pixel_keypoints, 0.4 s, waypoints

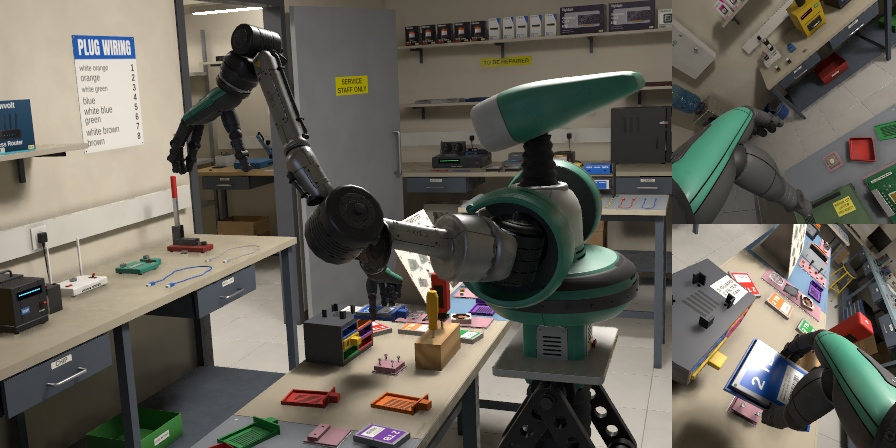R 116 224 2143, 4 98 19, 45 -19 87, 70, tips 15 4 125, 23 89 126, 6 90 125, -10 42 56, -22 41 51. L -203 -99 1398, 6 98 18, 91 2 -41, 96, tips 15 12 123, 21 -106 124, 4 -106 125, -13 -107 122, -28 -104 102. Base. Camera 763, -6 -98 -18

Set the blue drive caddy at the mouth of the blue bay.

R547580508542653511553641505t503543492i498475498m500480497r500500500l501499501 L373305499409412499350412499 B500500500
